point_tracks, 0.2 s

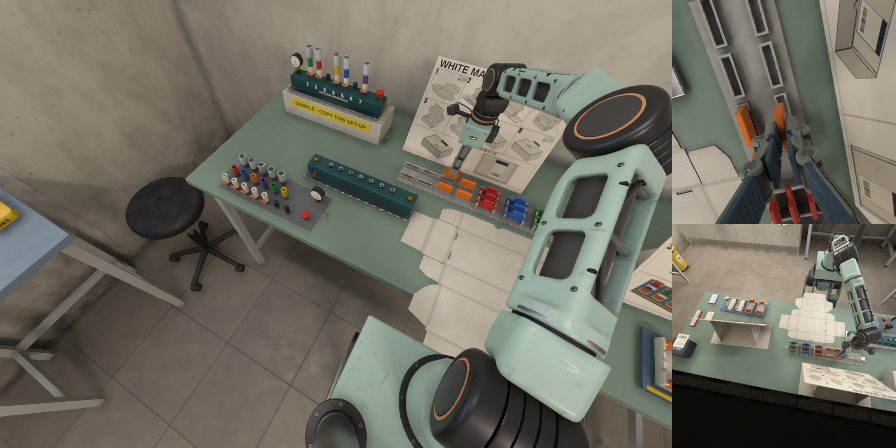R 378 -179 833, 0 52 86, 48 -75 45, 8. Base. Camera 701, 0 -51 -86
0: (471.3, 135.9, 0.730)
1: (453.3, 169.1, 0.826)
2: (455.7, 163.5, 0.839)
base: (0.000, 0.000, 0.000)

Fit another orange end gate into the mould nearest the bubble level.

0: (488.1, 133.4, 0.689)
1: (467.4, 167.9, 0.787)
2: (469.1, 163.6, 0.796)
